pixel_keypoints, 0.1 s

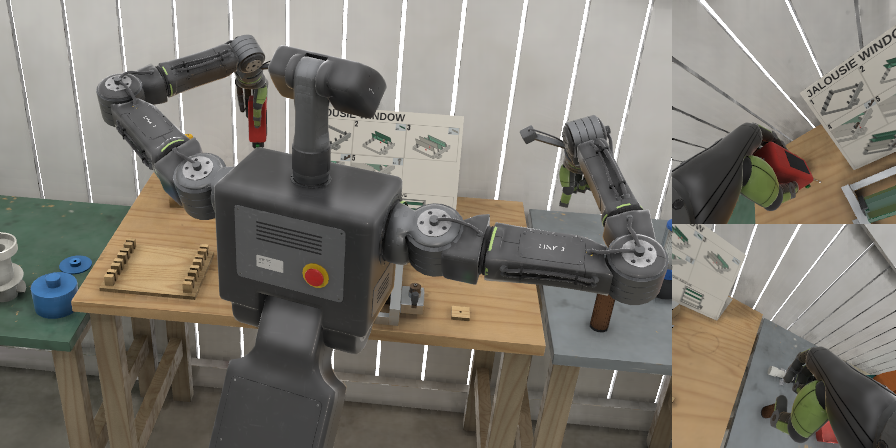R 465 -45 1697, -3 85 53, 38 -48 79, 10, tips 18 29 106, 18 65 108, 6 43 74, -10 40 66, -21 39 60. L -185 -255 2016, -4 86 50, -2 50 -86, 36, tips 13 -21 124, 20 -72 125, 4 -73 125, -13 -68 122, -27 -69 109. Base. Camera 1134, 3 -85 -52

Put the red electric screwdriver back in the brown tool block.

R738386500726469501728461499t500500500i500500499m500500500r500500500l500500500 L406261515407336518408326511t501467489i500519495m500509497r501505499l500499500 B500500500
